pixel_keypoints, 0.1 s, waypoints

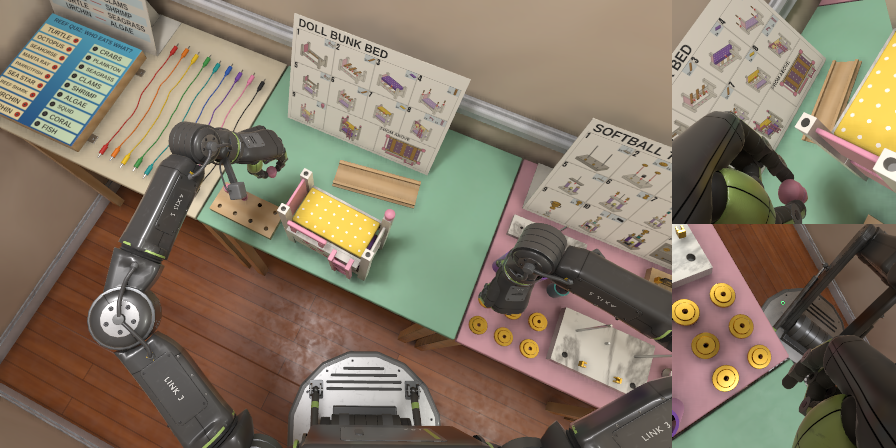R 332 120 879, 2 -12 99, -1 99 12, 40, tips 15 9 124, 15 85 126, 6 44 74, -10 40 66, -21 39 60. L -136 -114 917, 0 31 95, -85 50 -16, 7, tips 15 -31 124, 16 -61 126, 7 -45 63, -10 -42 56, -22 -41 51. Base. Camera 1829, -1 -31 -95

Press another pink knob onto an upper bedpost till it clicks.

R686612500662563500661610500t500500500i500500500m500500500r500500499l500500500 L455363453456411460465405458t502485495i503517494m500501501r500500500l501500500 B500499500
